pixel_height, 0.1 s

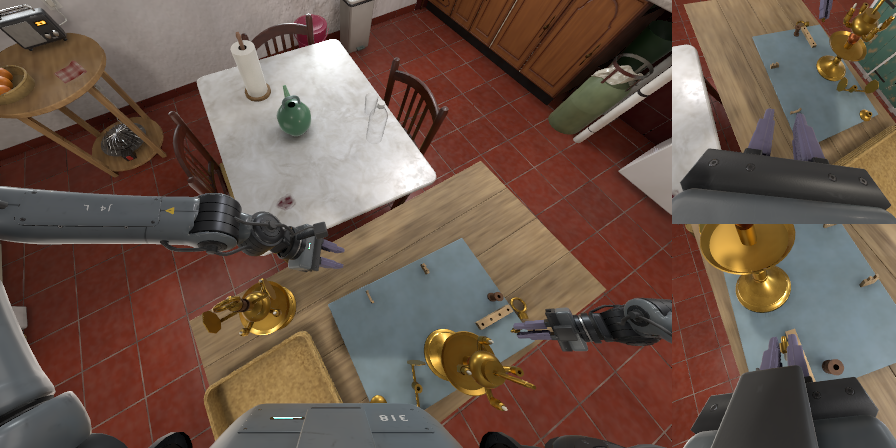R 540 722 -52, -68 73 -10, -24 -10 97, 14. L 2 550 125, 70 71 -6, -9 1 -100, 29. Base. Head 0 69. Camera 853, 0 93 36, 100 0 0

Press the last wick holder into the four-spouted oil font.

R524331147520481496486 L336257303 B500500500 E501500
